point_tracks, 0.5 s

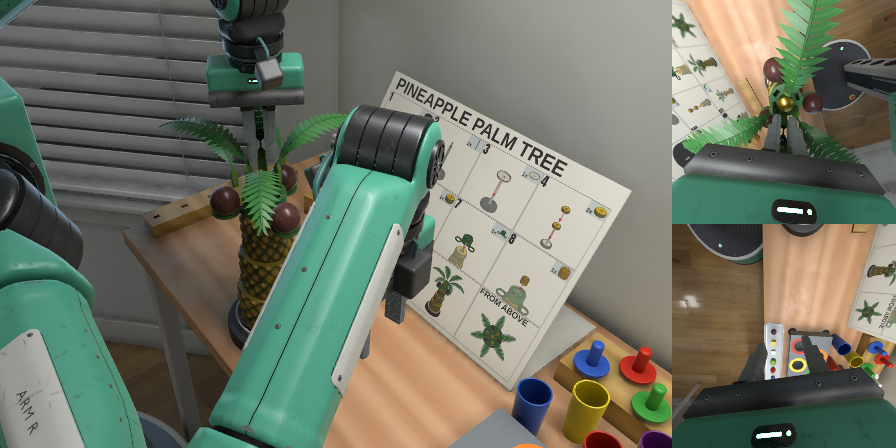R 43 106 654, -1 79 61, 63 -47 61, 51. L -96 -94 813, -1 79 61, -99 6 -9, 10. Camera 727, 0 -79 -61
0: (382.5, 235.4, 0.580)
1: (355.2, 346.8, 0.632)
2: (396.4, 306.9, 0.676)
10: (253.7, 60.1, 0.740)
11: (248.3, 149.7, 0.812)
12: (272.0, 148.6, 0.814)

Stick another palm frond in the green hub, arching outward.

0: (382.5, 235.5, 0.580)
1: (355.3, 347.0, 0.632)
2: (396.5, 307.1, 0.676)
10: (254.4, 64.1, 0.743)
11: (252.7, 152.8, 0.815)
12: (268.4, 152.1, 0.817)
